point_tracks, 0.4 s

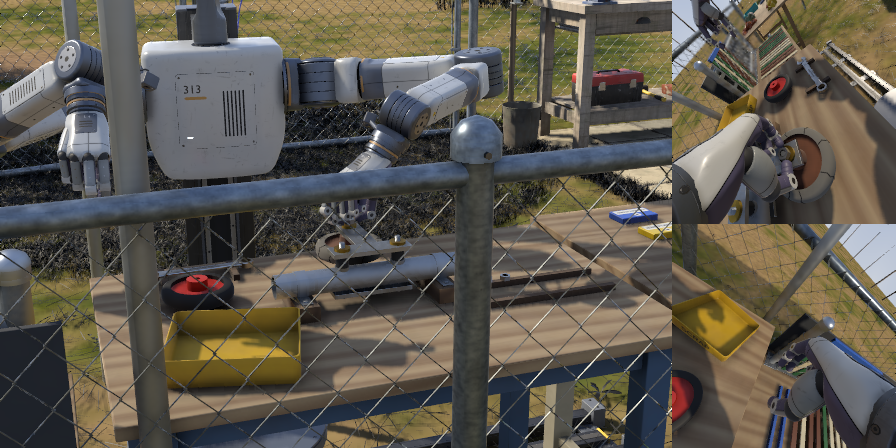R -368 -37 1507, 2 95 31, 16 31 -94, 48, tips 15 15 124, 24 78 125, 6 79 125, -10 40 66, -21 39 60. L 27 4 1736, 3 95 32, 90 -16 40, 10, tips 18 -29 107, 17 -65 108, 6 -43 74, -10 -40 66, -21 -39 60. Base. Camera 651, -2 -95 -31
0: (93.1, 124.1, 1.470)
1: (102.1, 193.2, 1.539)
2: (99.3, 205.5, 1.475)
3: (0.015, 0.015, 0.124)
4: (0.024, 0.078, 0.125)
5: (0.006, 0.079, 0.125)
6: (-0.010, 0.040, 0.066)
7: (-0.021, 0.039, 0.060)
10: (348.3, 160.7, 1.698)
11: (357.3, 223.7, 1.742)
12: (342.2, 226.3, 1.730)
13: (0.018, -0.029, 0.107)
14: (0.017, -0.065, 0.108)
15: (0.006, -0.043, 0.074)
16: (-0.010, -0.040, 0.066)
17: (-0.021, -0.039, 0.060)
base: (0.000, 0.000, 0.000)

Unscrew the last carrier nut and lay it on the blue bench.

0: (92.9, 124.3, 1.469)
1: (102.0, 193.3, 1.539)
2: (99.2, 205.7, 1.475)
6: (-0.010, 0.040, 0.067)
10: (346.3, 160.8, 1.699)
11: (355.1, 226.3, 1.729)
12: (340.5, 224.1, 1.743)
15: (0.006, -0.044, 0.074)
16: (-0.010, -0.040, 0.065)
